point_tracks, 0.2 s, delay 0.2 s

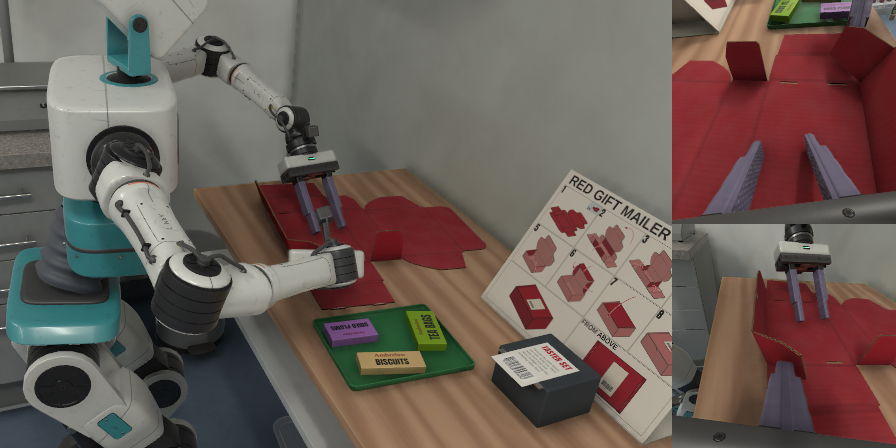R -43 72 1394, -17 2 98, 98 2 17, 0. L -18 3 1592, 31 93 -17, -83 18 -52, 55. Base. Camera 748, 10 -89 -45
0: (322.5, 262.2, 1.276)
1: (307.8, 260.1, 1.392)
2: (318.0, 260.3, 1.396)
10: (310.3, 174.5, 1.613)
11: (312.4, 227.6, 1.572)
12: (341.0, 221.4, 1.612)
base: (0.000, 0.000, 0.000)

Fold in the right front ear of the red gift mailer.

0: (338.1, 235.9, 1.334)
1: (313.9, 244.5, 1.443)
2: (323.4, 243.7, 1.449)
10: (308.3, 181.2, 1.618)
11: (308.6, 234.8, 1.580)
12: (337.7, 228.7, 1.620)
